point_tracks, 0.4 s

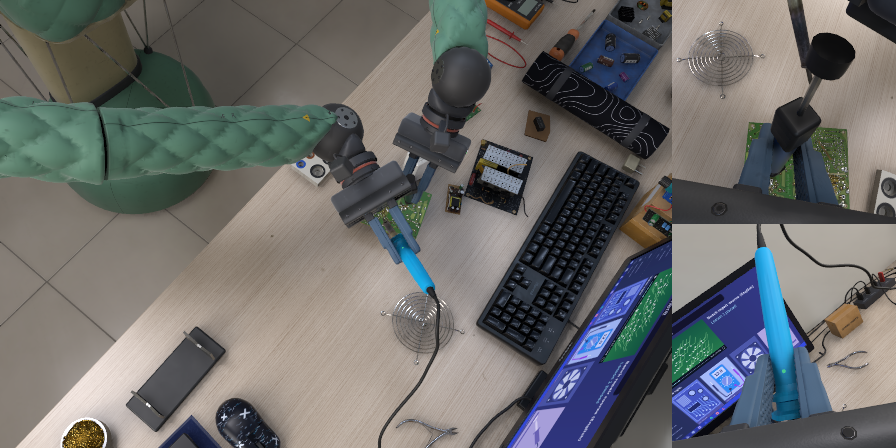R 100 39 855, 49 85 -19, -86 50 5, 19. L 125 -54 994, -30 80 52, -88 -45 18, 18. Base. Camera 1036, 7 -39 -92
0: (362.5, 180.5, 0.878)
1: (415.3, 243.1, 0.854)
2: (391.9, 256.6, 0.856)
10: (436.9, 128.0, 0.932)
11: (398.8, 185.8, 0.998)
12: (419.0, 195.7, 0.991)
base: (0.000, 0.000, 0.000)

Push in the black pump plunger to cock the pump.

0: (377.0, 180.2, 0.923)
1: (422.3, 242.6, 0.900)
2: (410.6, 249.3, 0.901)
10: (438.7, 128.1, 0.934)
11: (404.9, 187.9, 0.998)
12: (415.8, 193.3, 0.995)
base: (0.000, 0.000, -0.002)
